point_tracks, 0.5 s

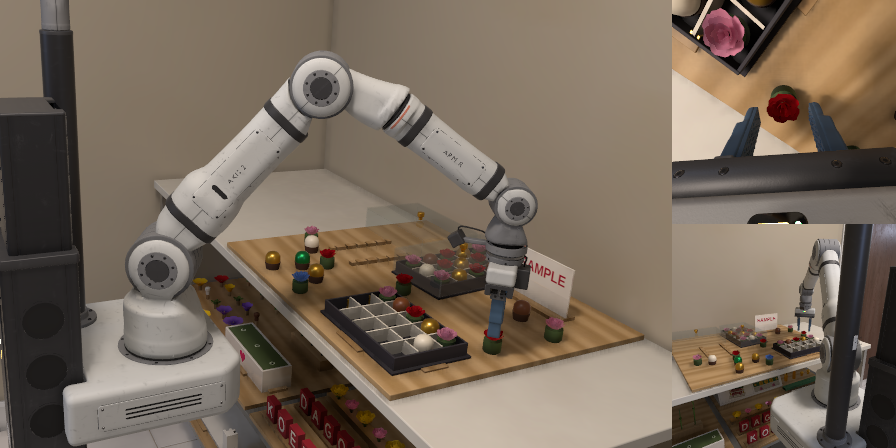R 282 175 1309, -6 95 32, 30 -29 91, 50. Base. Camera 1404, 6 -95 -31
0: (503.6, 258.9, 1.271)
1: (492.8, 330.6, 1.277)
2: (496.8, 314.4, 1.341)
base: (0.000, 0.000, 0.000)

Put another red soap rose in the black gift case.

0: (502.1, 267.8, 1.276)
1: (491.4, 339.2, 1.282)
2: (495.4, 322.6, 1.346)
